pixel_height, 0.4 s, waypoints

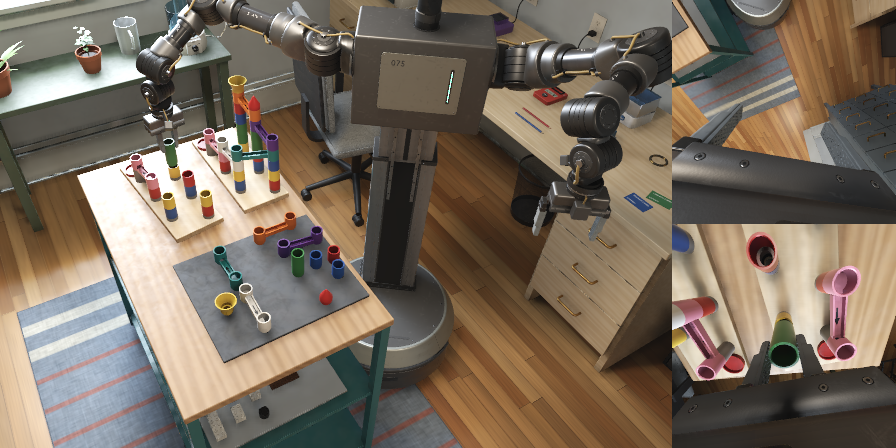R -486 1217 1537, 0 100 0, -79 0 -61, 34. L 527 949 933, 0 100 -1, 99 0 -11, 110. Base. Camera 1368, 2 71 70, 100 -3 0

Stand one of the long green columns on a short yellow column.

R169147144500500500466 L563231420500500500500 B500500500
